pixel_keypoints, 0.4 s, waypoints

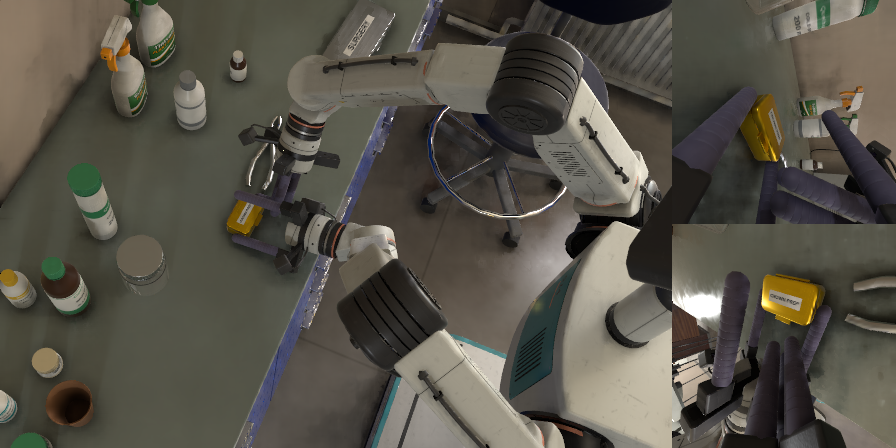R -105 -29 1372, -31 81 49, -63 -56 54, 8. L -162 -24 1374, -92 -30 27, -9 -50 -86, 88. Camera 1290, 11 -41 -90

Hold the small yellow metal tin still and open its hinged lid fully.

R459401504443489506437480503 L470508501404457503416500499
